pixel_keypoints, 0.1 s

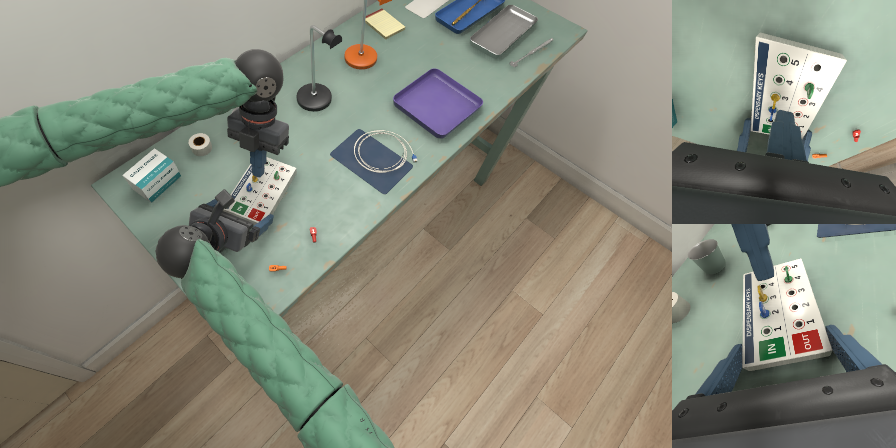R -192 -27 887, 31 -36 88, 92 36 -17, 100. L -163 -114 880, -13 70 71, 92 36 -18, 0. Camera 1568, 2 -48 -88

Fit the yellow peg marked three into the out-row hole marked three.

R378511500387466499432492501 L417345510425422508409413512
